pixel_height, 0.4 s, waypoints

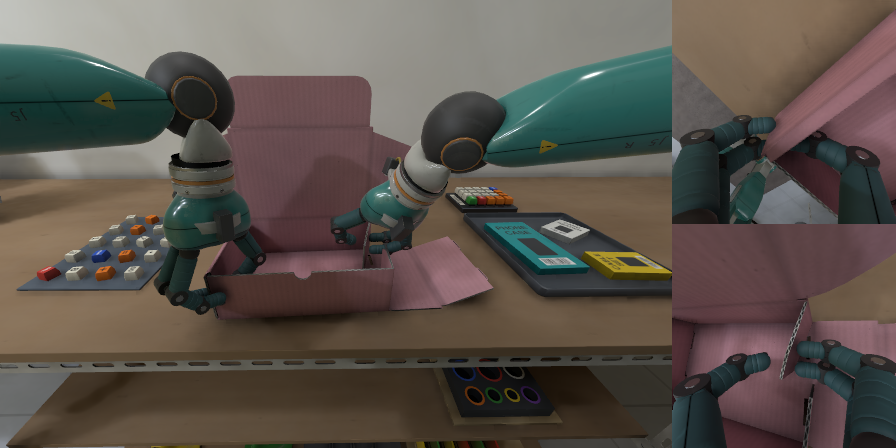R 42 230 360, -33 82 47, 95 27 19, 24, tips 0 -22 129, 12 20 130, -12 18 130. L -149 241 247, -7 100 -6, 68 9 73, 2, tips 0 7 124, 12 -16 131, -12 -8 128. Base. Head 0 28. Camera 275, 0 47 88, 100 0 0

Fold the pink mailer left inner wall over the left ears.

R346241048500497505515t500492500i500511500m500511500 L222301028500500499498t500488488i500515493m500505498 B500500500
